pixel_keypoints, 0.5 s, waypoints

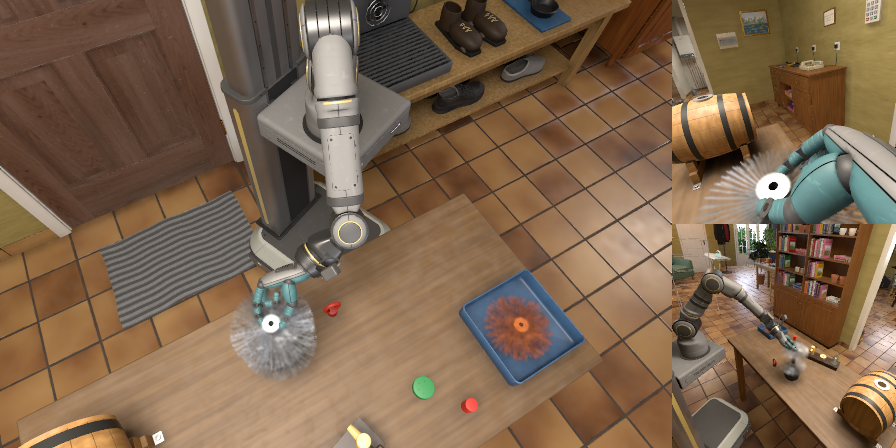R -114 171 751, -16 98 15, -98 -17 9, 15, tips 13 20 105, 13 56 105, 6 38 53. Base. Camera 956, 0 -49 -87

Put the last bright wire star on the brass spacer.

R444548510440647512429643510t501514497i502487497m500499501 B500500500
